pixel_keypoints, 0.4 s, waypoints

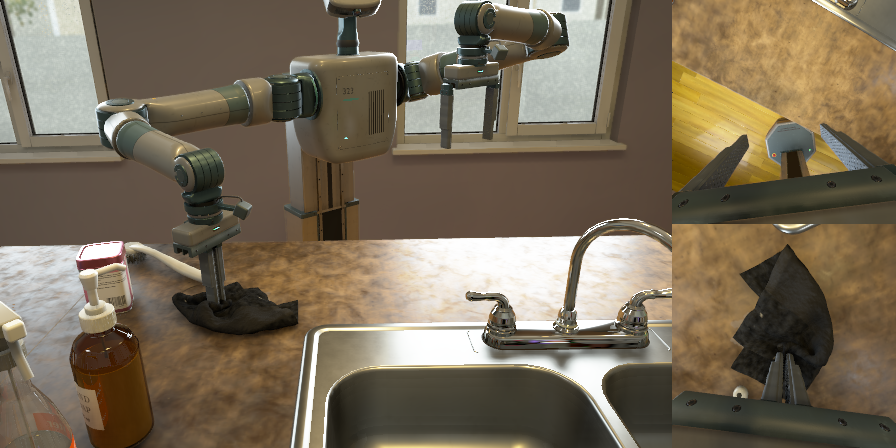R -235 144 1037, 3 93 38, -52 34 -78, 5. L 305 -198 1227, 3 93 37, -82 23 -52, 128. Camera 1541, -3 -93 -37

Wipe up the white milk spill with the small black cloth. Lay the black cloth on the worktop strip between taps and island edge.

R414518521422597517416603521 L634292499608378499652364500
